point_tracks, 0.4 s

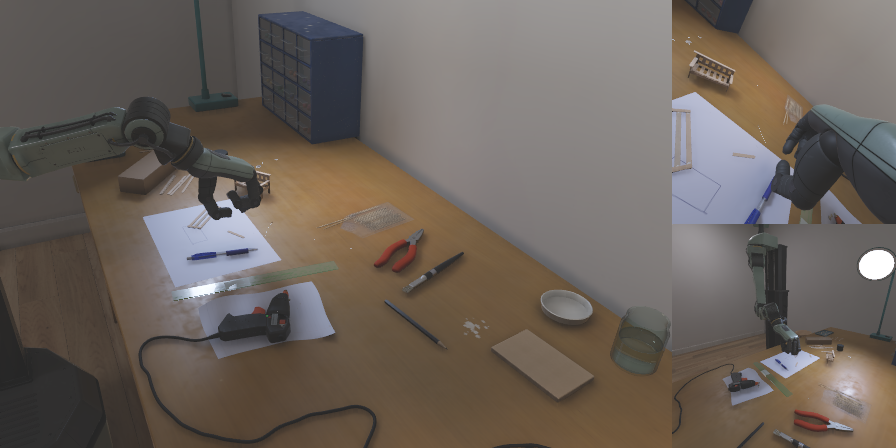R -197 -16 1150, 11 87 47, 87 -31 37, 4, tips 22 39 128, 24 73 130, 7 53 89, -13 48 80. Camera 626, 2 -87 -49
0: (224.0, 159.1, 1.093)
1: (230.5, 216.7, 1.146)
2: (241.9, 213.0, 1.155)
3: (0.022, 0.039, 0.128)
4: (0.024, 0.073, 0.130)
5: (0.007, 0.053, 0.089)
6: (-0.013, 0.048, 0.080)

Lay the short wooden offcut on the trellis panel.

0: (230.1, 160.5, 1.127)
1: (230.7, 216.4, 1.179)
2: (240.3, 212.5, 1.194)
5: (0.007, 0.053, 0.090)
